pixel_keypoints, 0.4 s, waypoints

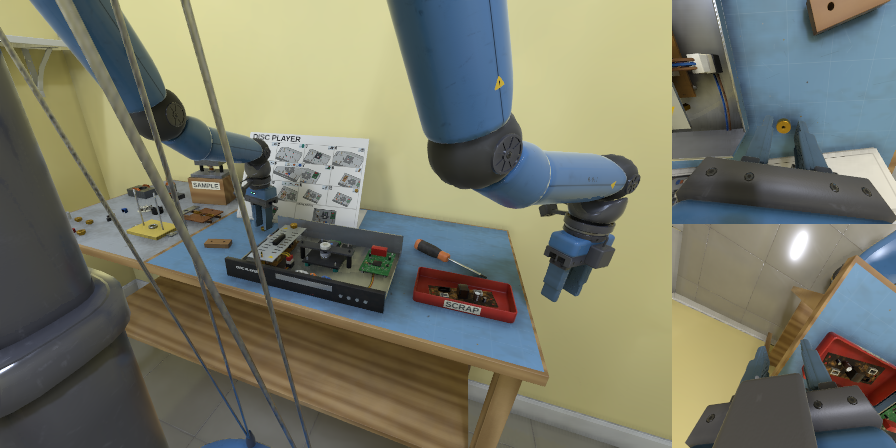R 435 127 592, -1 90 43, -95 13 -29, 46. L -227 -1 959, -1 91 42, -82 -25 51, 32. Base. Camera 436, 1 -90 -43

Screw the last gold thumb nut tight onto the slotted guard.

R745514500 L423448505421499505433505505 B500500500
